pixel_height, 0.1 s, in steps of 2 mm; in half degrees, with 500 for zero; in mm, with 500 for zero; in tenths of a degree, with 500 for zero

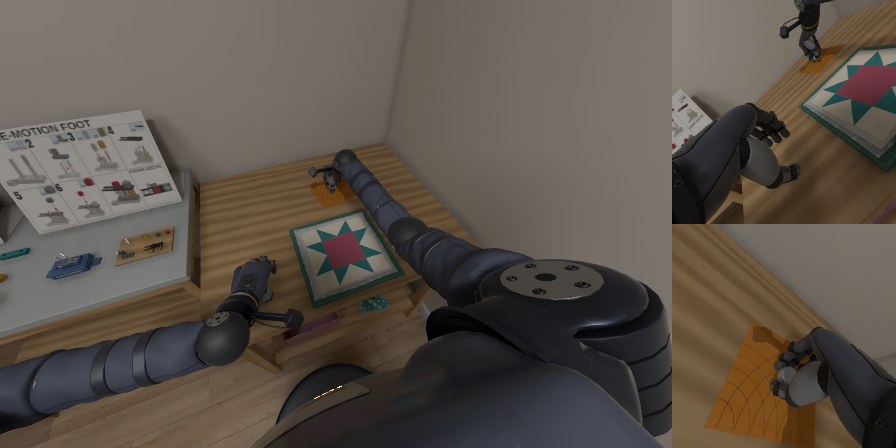R -23 603 676, -1 100 3, -36 -3 93, 16, tips 16 30 124, 21 58 126, 4 64 126, -13 56 122, -27 58 109. L -162 523 238, -1 95 30, 6 30 -95, 40, tips 15 -19 125, 21 -75 125, 4 -74 125, -13 -75 122, -27 -77 110. Base. Camera 1404, 0 78 63, 100 0 0

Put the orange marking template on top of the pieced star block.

R330187409500500500485t500504499i500499500m500496499r500500500l500500500 L270281441500500500499t500500500m500500500r500500499l500500500 B500500500
